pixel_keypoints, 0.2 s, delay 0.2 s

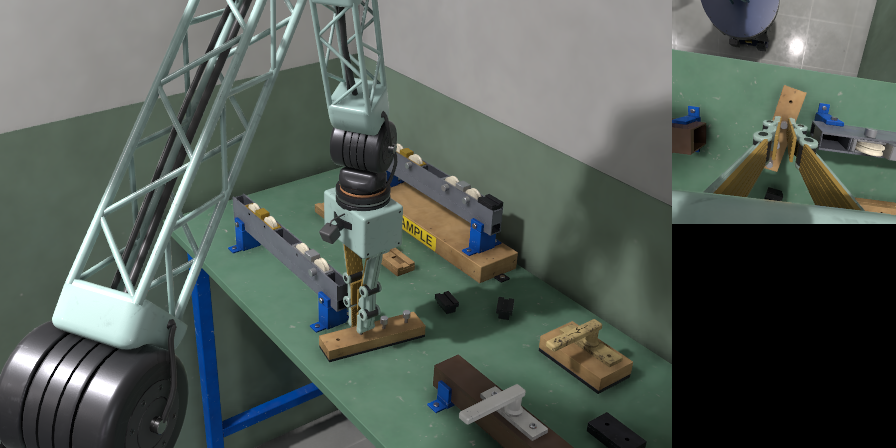R 46 164 1565, 1 86 51, -55 -42 72, 12. Base. Camera 991, 0 -86 -50

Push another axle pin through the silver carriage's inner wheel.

R524530488527619492520611487 B500500500
